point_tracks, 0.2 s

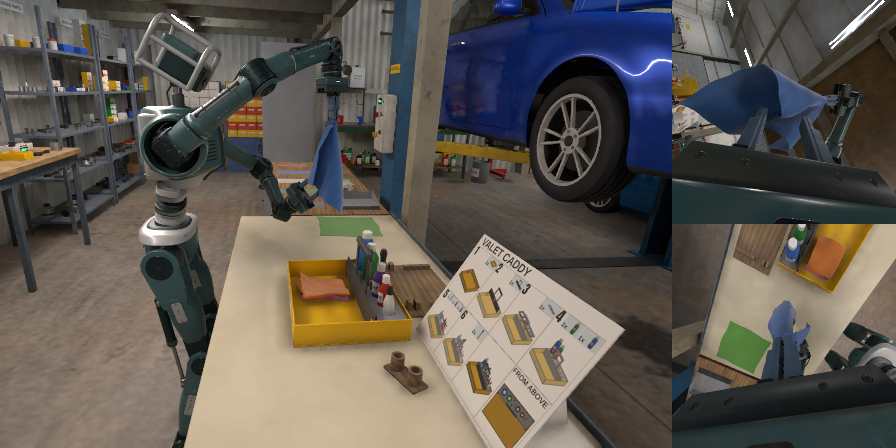R -6 -357 1343, 5 97 24, -67 21 -71, 3. L -69 -145 1467, 67 -49 -55, -54 -84 8, 46. Base. Camera 588, 4 -95 -31
0: (331.2, 76.6, 1.315)
1: (335.5, 114.8, 1.352)
2: (330.8, 115.0, 1.335)
10: (295.2, 200.0, 1.534)
11: (310.8, 175.2, 1.470)
12: (320.7, 190.4, 1.464)
base: (0.000, 0.000, 0.000)

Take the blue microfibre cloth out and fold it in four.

0: (331.2, 76.6, 1.314)
1: (335.2, 114.9, 1.350)
2: (331.1, 115.0, 1.336)
10: (297.6, 198.0, 1.525)
11: (313.5, 172.9, 1.461)
12: (323.4, 188.2, 1.456)
